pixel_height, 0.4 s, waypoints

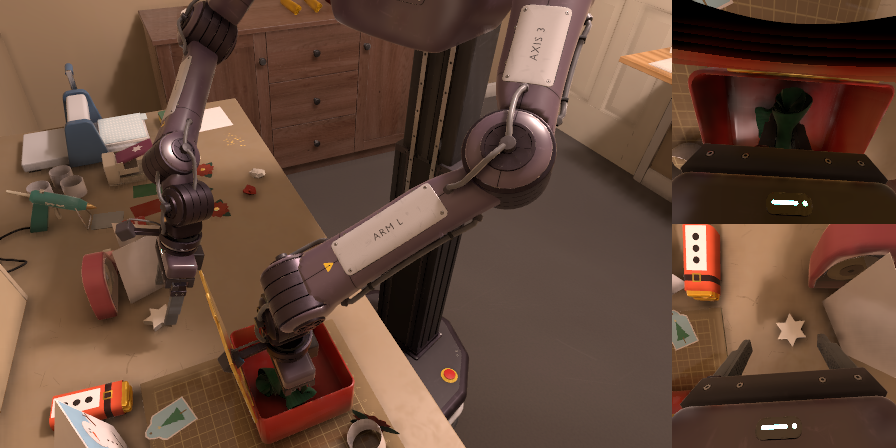R -295 680 605, -31 94 -14, -41 0 91, 94. L -66 712 460, -7 99 14, -41 -15 90, 17. Base. Camera 747, 1 64 77, 100 -2 0

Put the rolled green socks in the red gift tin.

L286378035500500500557
